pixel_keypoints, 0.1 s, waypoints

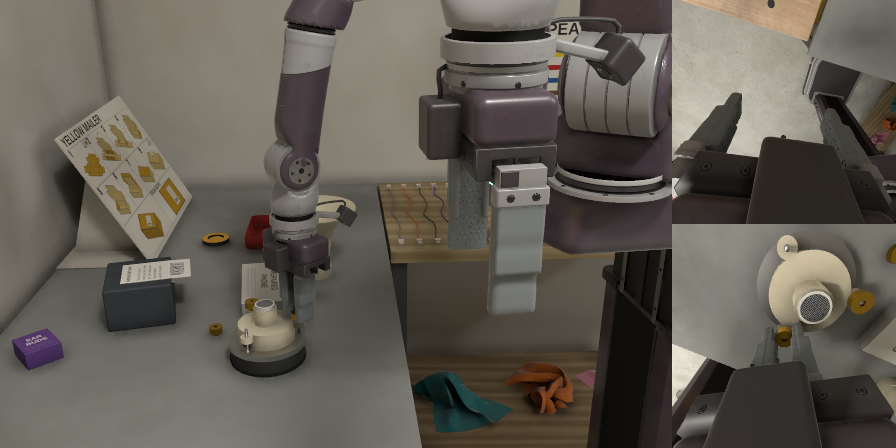R -56 128 1070, 2 94 35, -68 -24 69, 20. L 104 25 497, 4 93 36, -9 -36 93, 94. Base. Camera 1399, -3 -93 -36

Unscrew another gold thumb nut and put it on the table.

R458515500473629509451625493 L658292501628507501675607501 B500500500
